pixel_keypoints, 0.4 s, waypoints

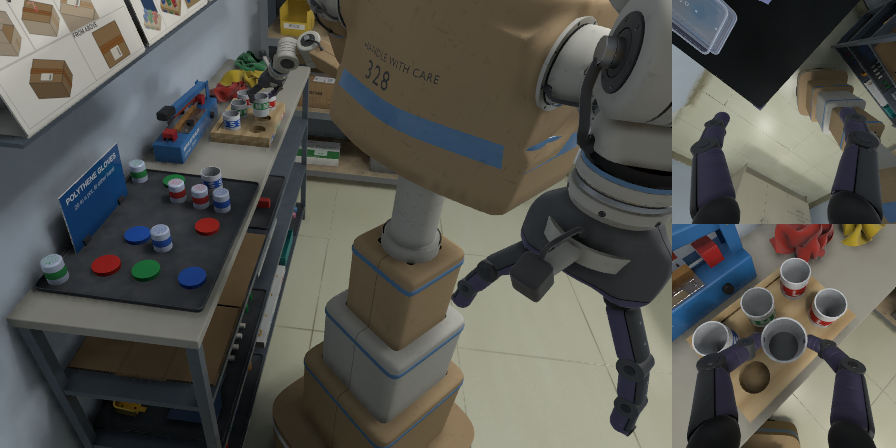R -241 -405 1477, -46 28 84, 77 -35 54, 45, tips 0 -31 146, 0 31 146. L 164 102 378, -6 78 62, -63 -51 58, 126, tips 0 75 146, 0 -74 147. Base. Camera 722, 6 -78 -62

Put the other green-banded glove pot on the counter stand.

R438281509420312513433308507t500520494i500471490 L757517500 B500500500
